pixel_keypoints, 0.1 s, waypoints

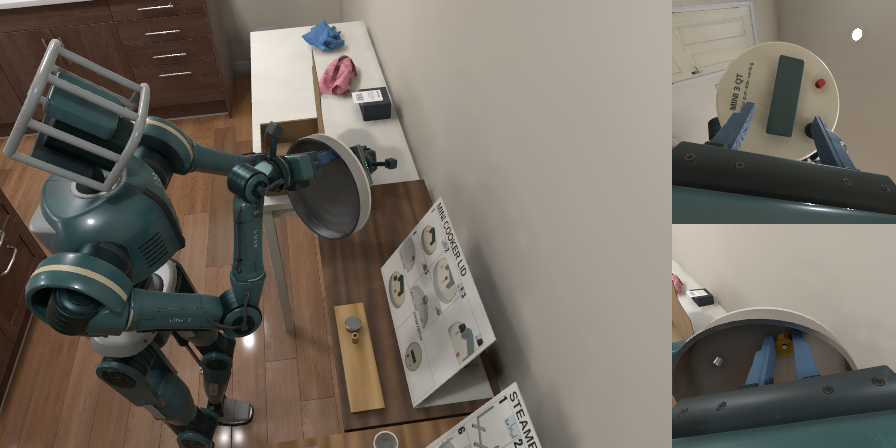R -18 -145 1115, 70 -33 64, 68 2 -73, 21. L 30 -118 1266, -25 26 -93, -32 -93 -18, 70. Base. Camera 1196, -5 -69 -72

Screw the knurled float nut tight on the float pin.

R447419499487396492493395506 L518416485501402483513456484 B500500500
